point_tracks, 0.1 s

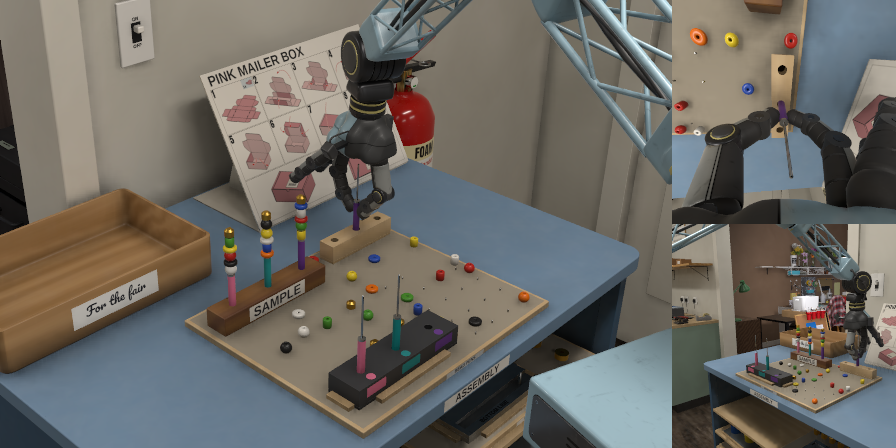R 36 -36 1757, -8 84 54, -72 -43 55, 7, tips 0 -17 175, 30 121 160, 0 13 177, -30 121 160. Camera 919, 1 -87 -49
0: (362.6, 141.2, 1.692)
1: (361.5, 205.4, 1.749)
2: (350.2, 199.1, 1.764)
3: (0.000, -0.017, 0.175)
4: (0.030, 0.121, 0.160)
5: (0.000, 0.013, 0.177)
6: (-0.030, 0.121, 0.160)

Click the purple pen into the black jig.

0: (362.7, 136.8, 1.688)
1: (360.1, 200.6, 1.748)
2: (351.6, 195.8, 1.758)
3: (0.000, -0.007, 0.171)
4: (0.030, 0.113, 0.166)
5: (0.000, -0.003, 0.170)
6: (-0.030, 0.113, 0.166)
